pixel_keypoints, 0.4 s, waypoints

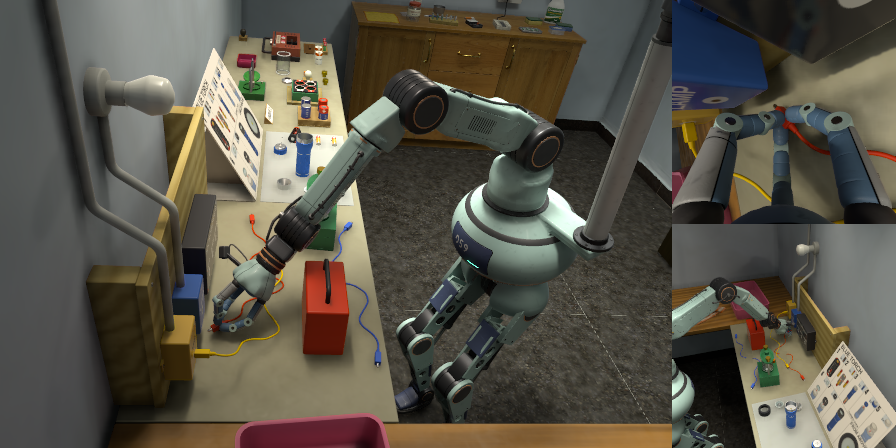R -239 203 1126, -64 77 1, 48 38 79, 5, tips 0 -8 141, 11 4 143, -12 2 143. Base. Camera 874, 10 -81 -59

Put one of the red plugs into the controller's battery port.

R424569497385634499391637495t500502499i485496492m516497492
